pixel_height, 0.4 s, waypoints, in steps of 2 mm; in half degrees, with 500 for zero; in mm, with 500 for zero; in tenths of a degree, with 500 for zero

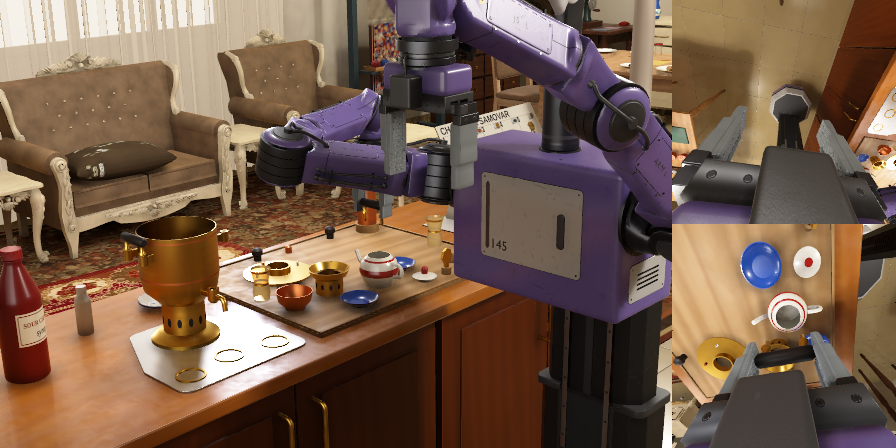R 58 577 1976, 0 100 0, 67 0 -74, 67. L 97 275 1094, 0 100 0, -68 0 74, 94. Base. Camera 1684, -1 29 96, 100 3 0

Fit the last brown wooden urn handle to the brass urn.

R302198579500498501495 L427169705500500500500 B500500500
